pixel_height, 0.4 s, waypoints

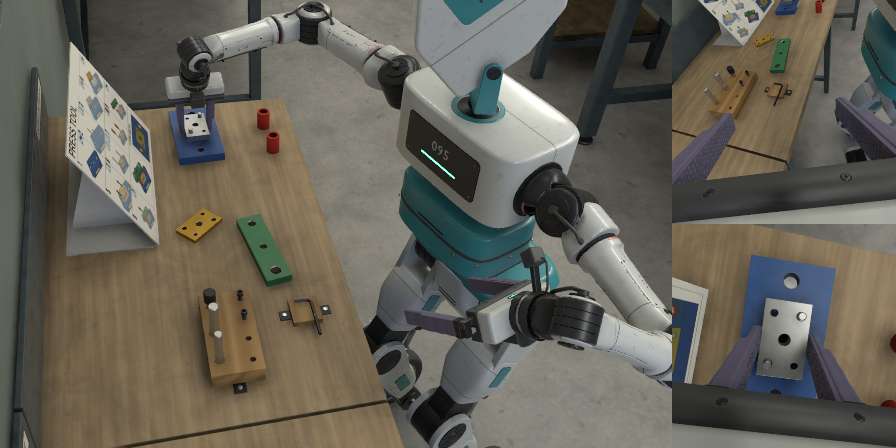R -276 1178 1622, -8 95 29, 96 0 28, 56. L 232 939 856, -53 57 63, 80 7 60, 128. Base. Camera 1220, 4 68 74, 100 -6 0

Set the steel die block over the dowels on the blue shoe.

R195127034500500500490 L444300280 B500500500
